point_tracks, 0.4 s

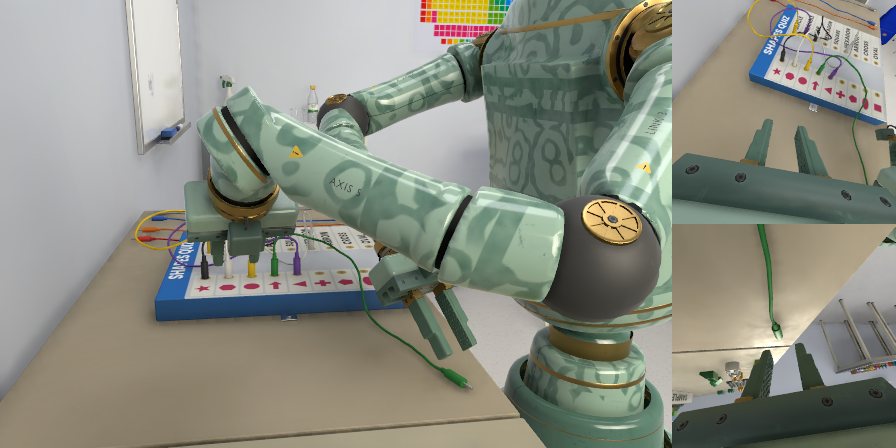R 141 142 674, 40 84 -37, 82 -15 55, 30. L -118 34 665, -20 51 84, 96 -7 27, 30. Base. Camera 359, 1 -97 -26
0: (407.5, 255.7, 0.718)
1: (437.6, 347.9, 0.660)
2: (467.3, 336.6, 0.688)
10: (241.3, 195.6, 0.565)
11: (256.4, 250.1, 0.672)
12: (213.2, 253.5, 0.658)
base: (0.000, 0.000, 0.000)

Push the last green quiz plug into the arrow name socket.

0: (408.9, 272.7, 0.723)
1: (435.2, 366.3, 0.664)
2: (466.2, 355.4, 0.690)
10: (241.3, 195.7, 0.565)
11: (256.4, 250.2, 0.672)
12: (213.2, 253.6, 0.658)
